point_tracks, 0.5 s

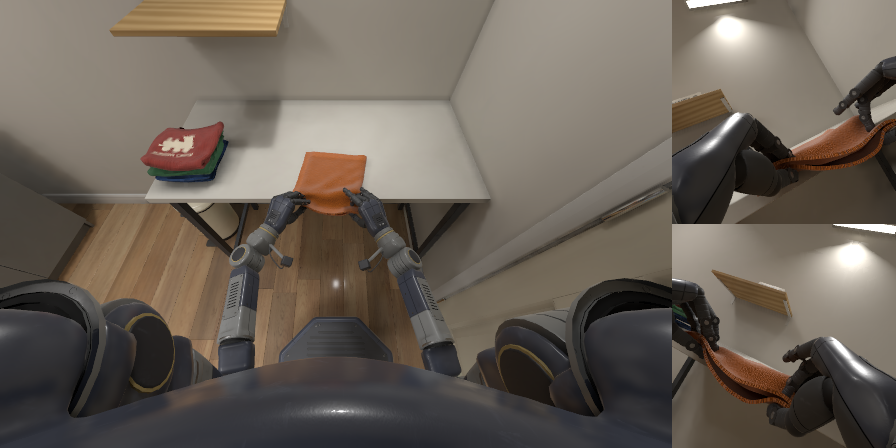R 45 -56 701, -51 -33 79, -17 -87 -47, 37, tips 15 22 124, 21 100 126, 4 48 124, -13 61 122, -28 90 109. L -97 -65 699, 51 -33 79, -17 86 47, 1, tips 16 -36 126, 23 -51 126, 4 -52 127, -13 -48 121, -28 -49 109. Base. Head 0 60. Camera 584, 0 -50 -87
0: (374.3, 216.9, 0.605)
1: (350.6, 213.1, 0.714)
2: (348.1, 196.7, 0.687)
3: (0.015, 0.022, 0.124)
4: (0.021, 0.100, 0.126)
5: (0.004, 0.048, 0.124)
6: (-0.013, 0.061, 0.122)
7: (-0.028, 0.090, 0.109)
10: (276.3, 213.6, 0.604)
11: (303.5, 205.0, 0.704)
12: (304.2, 199.0, 0.694)
13: (0.016, -0.036, 0.126)
14: (0.023, -0.051, 0.126)
15: (0.004, -0.052, 0.127)
16: (-0.013, -0.048, 0.121)
17: (-0.028, -0.049, 0.109)
base: (0.000, 0.000, 0.000)
head: (-0.001, 1.046)

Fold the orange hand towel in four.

0: (374.2, 216.8, 0.605)
1: (349.7, 207.8, 0.705)
2: (348.8, 202.0, 0.696)
3: (0.018, 0.051, 0.116)
4: (0.020, 0.081, 0.127)
5: (0.004, 0.039, 0.121)
6: (-0.013, 0.065, 0.121)
7: (-0.028, 0.087, 0.109)
10: (276.4, 213.7, 0.606)
11: (303.5, 205.3, 0.706)
12: (304.2, 199.5, 0.697)
13: (0.018, -0.070, 0.111)
14: (0.019, -0.032, 0.118)
15: (0.005, -0.040, 0.121)
16: (-0.012, -0.044, 0.120)
head: (-0.003, 1.044)
